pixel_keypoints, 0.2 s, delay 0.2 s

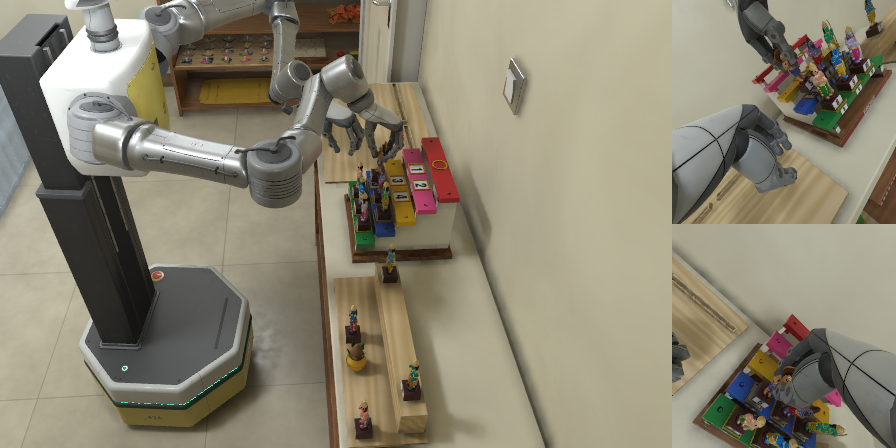R 111 -178 1442, -6 81 59, 99 -1 12, 9, tips 16 38 134, 25 63 135, 7 64 136, -11 58 131. L 23 -208 1604, 19 77 62, -92 -9 39, 27, tips 15 -29 134, 25 -72 135, 6 -73 135, -11 -73 131. Base. Camera 1045, 1 -73 -68

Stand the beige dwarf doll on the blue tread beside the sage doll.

R549328503540394502547394501t499512497i499492497m500495498r500501500 L499330500500386499514387501t500501500i500501500m500501500 B500500500
